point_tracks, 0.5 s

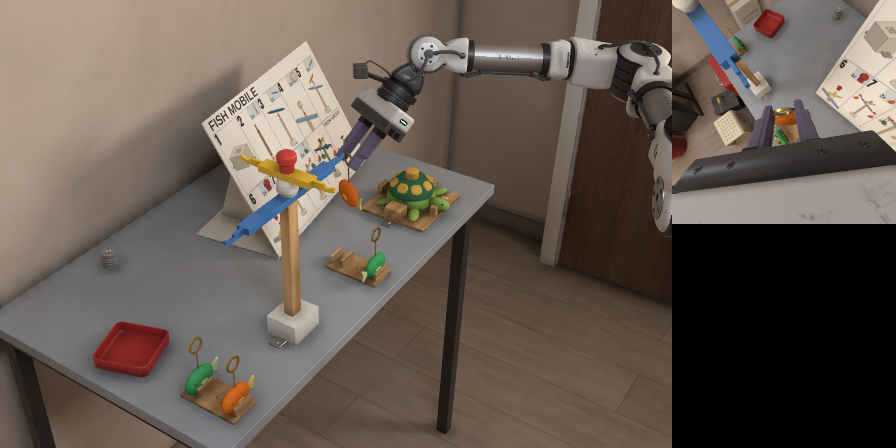R 24 -116 1569, -59 79 15, -49 -50 71, 28. Base. Camera 1040, 0 -82 -57
0: (389.5, 101.6, 1.551)
1: (355.5, 163.2, 1.552)
2: (341.7, 151.0, 1.586)
base: (0.000, 0.000, 0.000)

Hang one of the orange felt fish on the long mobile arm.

0: (381.4, 82.3, 1.541)
1: (361.3, 149.0, 1.528)
2: (341.5, 140.8, 1.552)
